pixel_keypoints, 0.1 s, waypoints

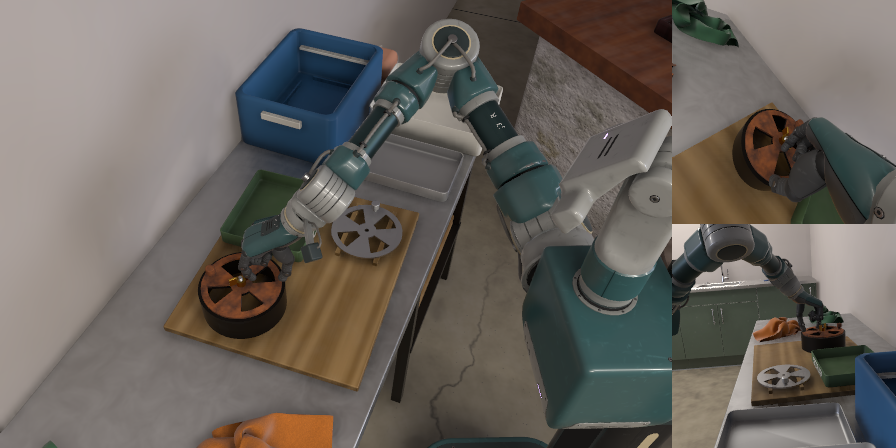R -125 93 1100, -2 68 74, -100 -2 -1, 24, tips 15 20 124, 16 74 125, 7 44 74, -10 40 66, -22 39 59. Camera 976, 0 -67 -74

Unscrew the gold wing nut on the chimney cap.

R410497512427563511406563511t500500500i500498500r500500500l500500500
